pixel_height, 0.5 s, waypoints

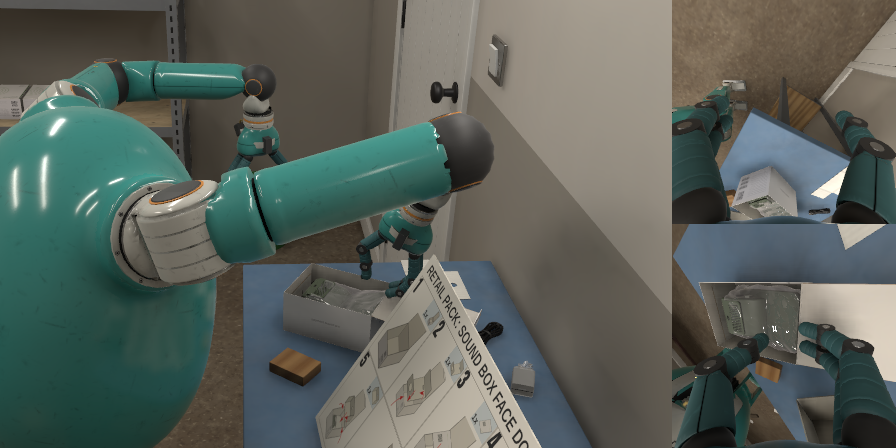R 105 717 1199, -31 94 16, 88 35 -32, 33, tips 0 -25 145, 12 24 146, -12 25 146. L -131 713 1527, 1 100 0, 82 0 57, 118, tips 0 68 146, 12 -67 147, -12 -67 147. Base. Camera 834, 2 46 89, 100 -4 0

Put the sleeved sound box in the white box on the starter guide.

R357282100488500473499t500500500i500500500m500500500 L258191121500500500501t500500500i500500500m500500500 B500500500
